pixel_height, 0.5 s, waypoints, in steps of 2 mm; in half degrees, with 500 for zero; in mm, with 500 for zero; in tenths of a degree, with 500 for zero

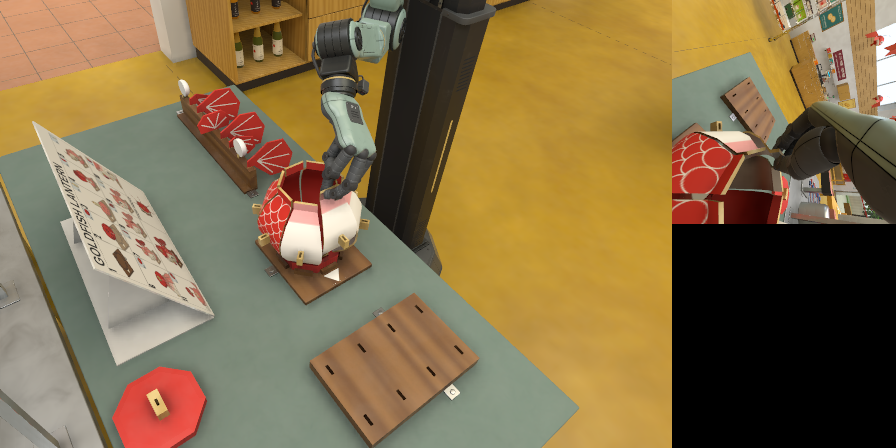R 27 586 636, -37 86 -35, 58 -8 -81, 0, tips 19 46 149, 31 64 151, 8 66 150, -13 51 67. Base. Camera 1584, 4 73 68, 100 -6 0

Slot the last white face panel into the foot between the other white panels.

R330189498500501500499t502513496i498493497m500494497r500499501 B500500500
